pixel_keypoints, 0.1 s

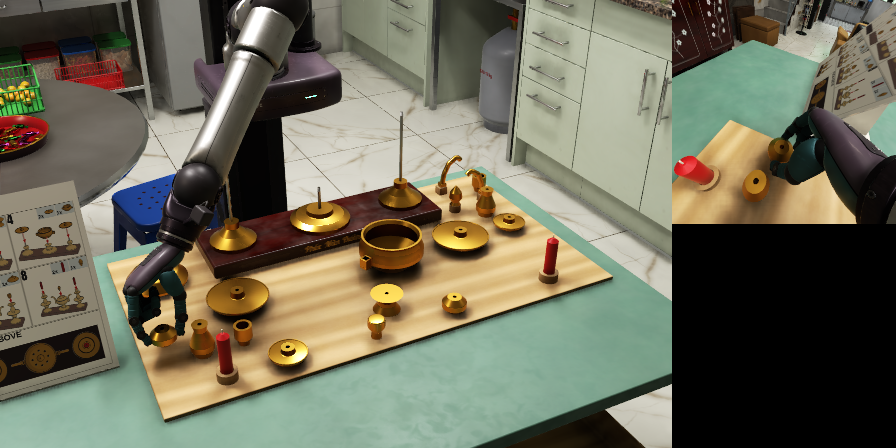R -271 169 1219, 22 97 13, -89 25 -38, 21, tips 15 21 124, 15 71 125, 7 43 69, -9 40 61, -21 40 55. Base. Camera 809, -3 -86 -50

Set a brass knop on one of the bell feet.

R320493515343600510327606517t501514497i503487496m500500497r500500497l500500498 B500500500
